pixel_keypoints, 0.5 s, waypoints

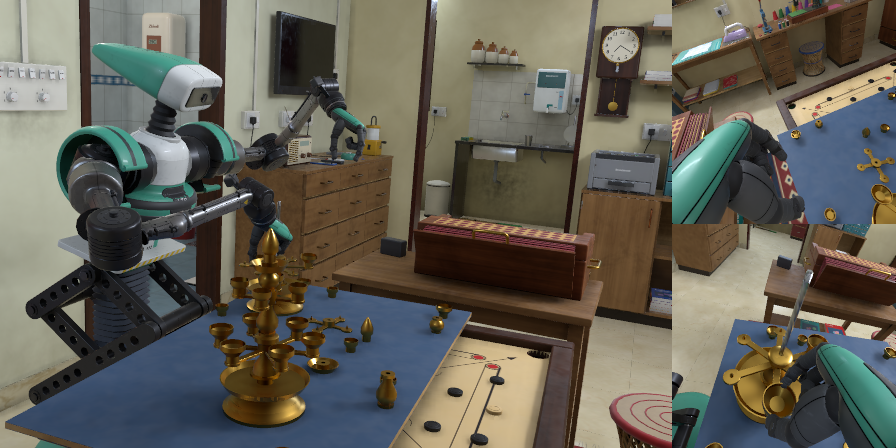R -180 78 1603, -33 84 42, 65 -12 75, 21, tips 15 22 124, 15 72 125, 7 45 63, -10 42 56, -22 41 51. L 26 -183 1788, -18 97 -15, -93 -12 35, 29, tips 14 -16 125, 15 -77 125, 7 -43 74, -10 -41 66, -22 -39 59. Base. Camera 581, 6 -98 -20

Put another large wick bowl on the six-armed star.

R439489501420554505429551498t501514497i502486497m500499501r500500500l500500500 L516333500499396501518398499t500499500i500501500m500500500r500499499l500499500 B500500500
